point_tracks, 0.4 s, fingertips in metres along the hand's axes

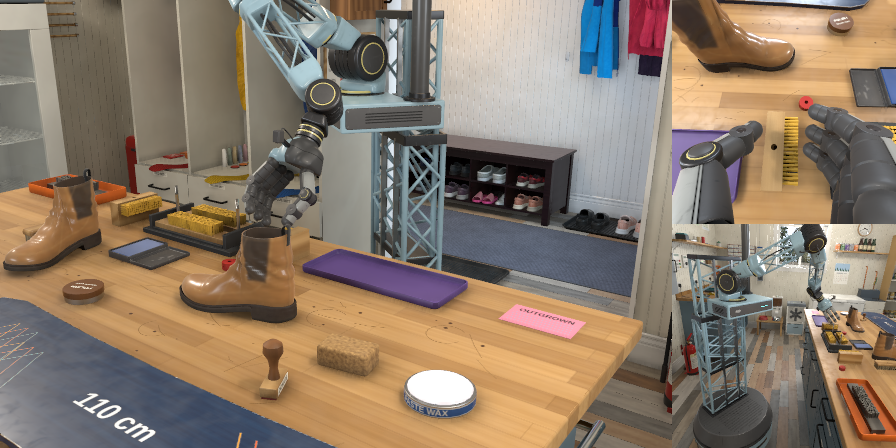R -130 -21 1452, -38 89 -25, -79 -16 59, 58, tips 0 -41 176, 30 40 178, 0 40 178, -30 40 178. Base. Camera 530, -1 -95 -31
0: (295.7, 163.5, 1.483)
1: (287.1, 215.9, 1.429)
2: (260.0, 210.1, 1.475)
3 thumb: (0.000, -0.041, 0.176)
4 index: (0.030, 0.040, 0.178)
5 middle: (0.000, 0.040, 0.178)
6 ring: (-0.030, 0.040, 0.178)
base: (0.000, 0.000, 0.000)

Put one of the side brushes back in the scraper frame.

0: (296.6, 175.2, 1.491)
1: (290.5, 228.3, 1.433)
2: (258.6, 221.1, 1.488)
3 thumb: (0.000, -0.049, 0.176)
4 index: (0.030, 0.046, 0.178)
5 middle: (0.000, 0.047, 0.178)
6 ring: (-0.030, 0.046, 0.178)
